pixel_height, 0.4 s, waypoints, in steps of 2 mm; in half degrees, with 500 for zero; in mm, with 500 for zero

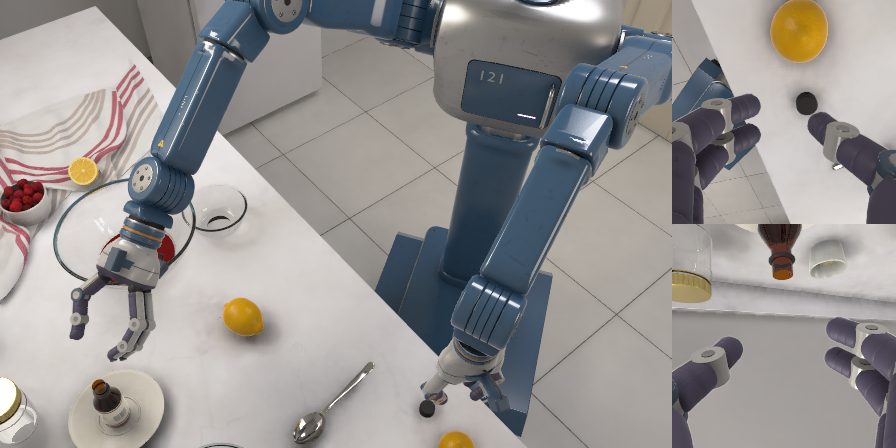R -339 799 465, -36 56 -75, 89 -2 -45, 58, tips 0 -38 146, 12 37 146, -12 37 147. L 176 887 427, -1 100 5, -94 0 -33, 33, tips 0 25 145, 12 -24 147, -12 -24 147. Camera 1887, 0 76 65, 100 0 0

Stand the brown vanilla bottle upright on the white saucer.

R099334548501500500501t500500500i500501500m500500500 L457391500500500500499t500500500i500500500m500499499
